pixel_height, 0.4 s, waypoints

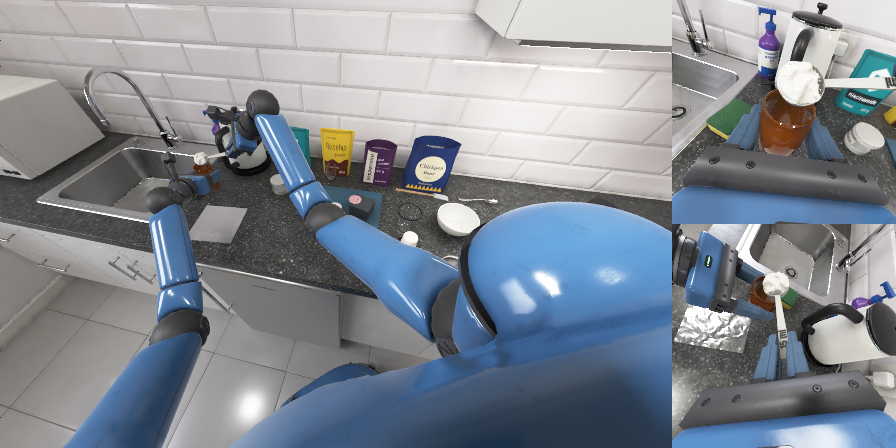R -324 391 623, -67 70 26, -17 -48 86, 13. L -431 469 611, -1 34 94, 100 0 2, 60. Base. Head -29 50. Camera 604, 0 77 64, 100 0 0

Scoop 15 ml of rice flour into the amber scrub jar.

R229147222555489491487 L207173135500500500490 B500500500
